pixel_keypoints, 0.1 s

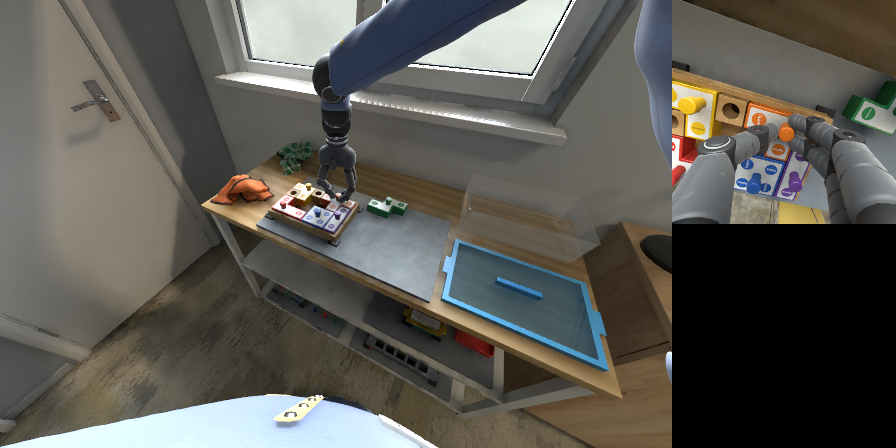R 5 -101 755, 2 71 70, 97 17 -19, 10, tips 0 -17 176, 15 14 178, -15 15 178. Camera 544, 0 -70 -71

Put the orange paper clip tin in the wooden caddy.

R500404495495451497506454495t500497500i500503500m500503500
